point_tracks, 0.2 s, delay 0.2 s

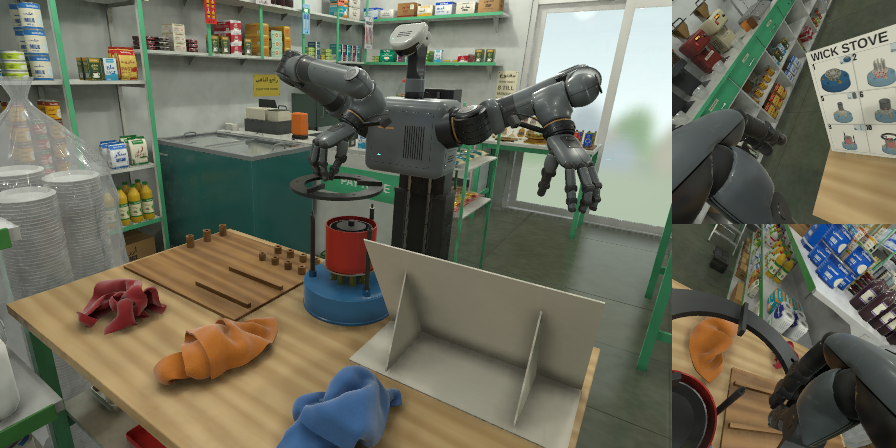R -21 -126 1102, -14 94 32, -86 4 -51, 0, tips 18 39 123, 24 55 125, 6 54 124, -13 53 120. L 484 -56 935, -2 94 33, -18 -33 93, 96, tips 17 13 122, 29 -106 123, 6 -107 125, -18 -107 121. Camera 579, 2 -94 -33
0: (333.3, 126.4, 1.064)
1: (330.0, 173.7, 1.107)
2: (323.3, 173.6, 1.097)
3: (0.018, 0.039, 0.123)
4: (0.024, 0.055, 0.125)
5: (0.006, 0.054, 0.124)
6: (-0.013, 0.053, 0.120)
10: (568.7, 141.4, 0.895)
11: (541.1, 190.2, 0.988)
12: (576.6, 204.7, 0.881)
13: (0.017, 0.013, 0.122)
14: (0.029, -0.106, 0.123)
15: (0.006, -0.107, 0.125)
16: (-0.018, -0.107, 0.121)

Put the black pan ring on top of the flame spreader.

0: (348.6, 137.1, 1.071)
1: (345.0, 184.2, 1.110)
2: (338.3, 184.1, 1.099)
3: (0.024, 0.073, 0.104)
4: (0.022, 0.029, 0.112)
5: (0.006, 0.044, 0.118)
6: (-0.013, 0.051, 0.120)
10: (568.7, 141.4, 0.895)
11: (541.1, 190.1, 0.989)
12: (576.6, 204.6, 0.881)
